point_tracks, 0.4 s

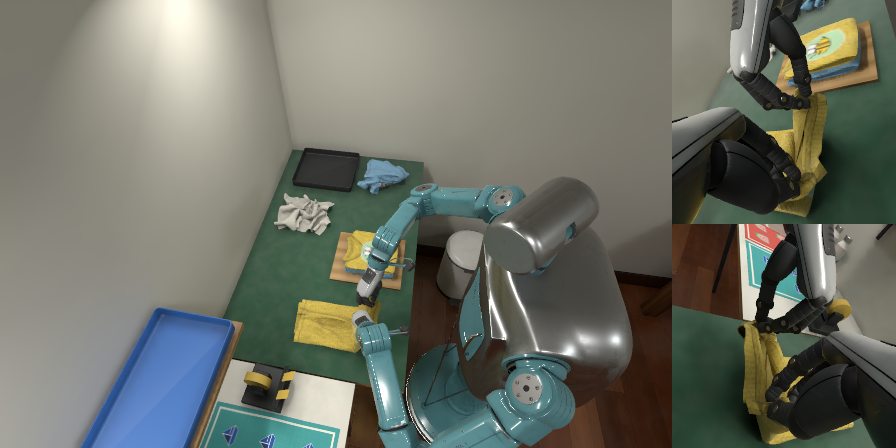R 115 239 1163, 19 63 76, -74 60 -31, 0, tips 15 43 122, 24 54 124, 3 55 123. L 95 326 1097, 19 63 75, 45 63 -64, 0, tips 13 -42 123, 21 -54 125, 5 -52 124. Base. Camera 1195, -5 -62 -78
0: (366.8, 279.5, 1.072)
1: (373.6, 296.9, 1.166)
2: (369.1, 301.1, 1.160)
3: (0.015, 0.043, 0.122)
4: (0.024, 0.054, 0.124)
5: (0.003, 0.055, 0.123)
10: (361.4, 314.9, 1.007)
11: (368.5, 335.6, 1.091)
12: (365.2, 330.1, 1.104)
13: (0.013, -0.042, 0.123)
14: (0.021, -0.054, 0.125)
15: (0.005, -0.052, 0.124)
base: (0.000, 0.000, 0.000)

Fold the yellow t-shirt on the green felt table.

0: (365.5, 279.4, 1.075)
1: (372.6, 296.8, 1.168)
2: (368.1, 301.0, 1.162)
3: (0.020, 0.071, 0.107)
4: (0.019, 0.036, 0.115)
5: (0.005, 0.047, 0.119)
10: (360.2, 315.0, 1.009)
11: (367.6, 335.6, 1.093)
12: (364.2, 330.1, 1.106)
13: (0.020, -0.073, 0.107)
14: (0.019, -0.031, 0.114)
15: (0.005, -0.043, 0.120)
base: (0.077, 0.000, -0.007)
